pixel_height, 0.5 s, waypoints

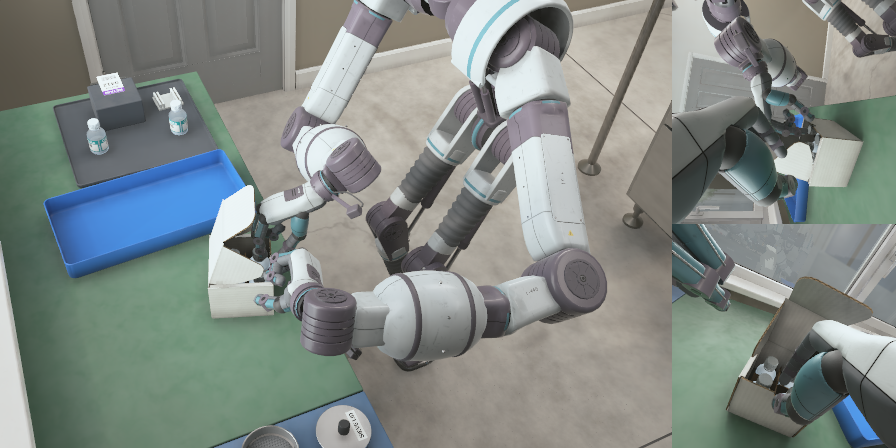R -73 1108 958, -20 97 -16, -98 -21 -7, 6, tips 22 39 153, 24 77 155, 8 54 93. L -73 1031 807, -67 68 30, -23 19 -95, 16, tips 21 -33 153, 23 -83 154, 9 -54 93. Base. Camera 1234, 4 73 68, 100 -5 0

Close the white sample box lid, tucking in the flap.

R271260093500500500494t500506500i501492500m500500500 L266285203500500500499t500500500i500500500m500500500 B500500500
